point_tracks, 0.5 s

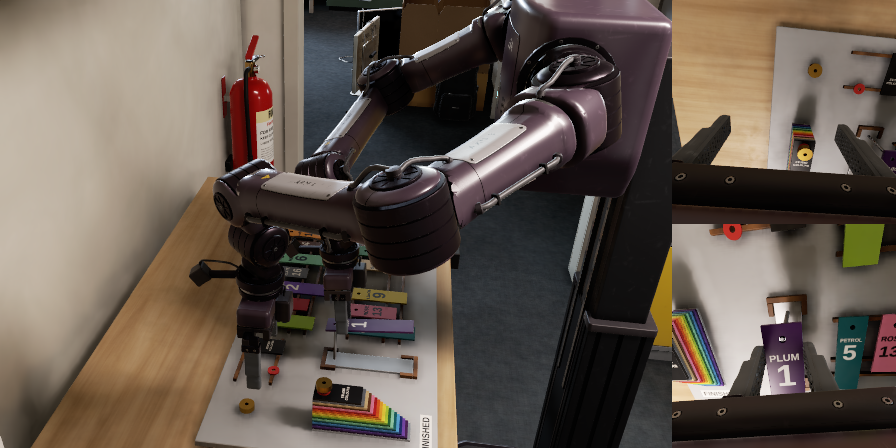R 14 177 1253, 6 91 40, 13 -41 90, 39. L -112 198 1042, -3 86 50, 12 -50 86, 110. Base. Camera 1632, 3 -86 -50
0: (339.3, 261.3, 1.205)
1: (340.8, 328.1, 1.226)
2: (344.6, 311.0, 1.280)
10: (259.8, 288.7, 0.981)
11: (270.2, 325.9, 1.098)
12: (252.3, 382.2, 0.986)
base: (0.000, 0.000, 0.000)

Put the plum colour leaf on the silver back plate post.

0: (338.8, 266.3, 1.211)
1: (340.8, 331.4, 1.236)
2: (343.9, 316.7, 1.282)
10: (259.8, 288.6, 0.981)
11: (270.3, 325.8, 1.098)
12: (252.4, 382.2, 0.986)
